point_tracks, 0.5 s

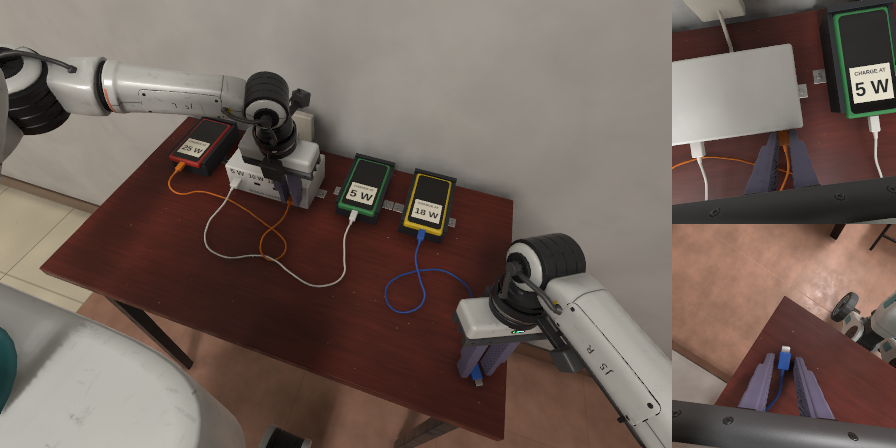R 228 232 575, -2 73 69, -99 6 -10, 30. L -92 -55 731, 2 46 89, 95 27 -17, 16. Base. Camera 605, 4 -60 -80
0: (500.5, 326.5, 0.493)
1: (489.6, 363.8, 0.577)
2: (460.4, 366.8, 0.573)
10: (281.3, 160.3, 0.625)
11: (298.4, 198.5, 0.728)
12: (282.3, 193.9, 0.734)
base: (0.000, 0.000, 0.000)

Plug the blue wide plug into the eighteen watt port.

0: (500.6, 326.3, 0.492)
1: (481.0, 364.6, 0.576)
2: (469.3, 365.7, 0.574)
10: (281.1, 161.0, 0.624)
11: (301.1, 200.2, 0.726)
12: (278.7, 193.8, 0.734)
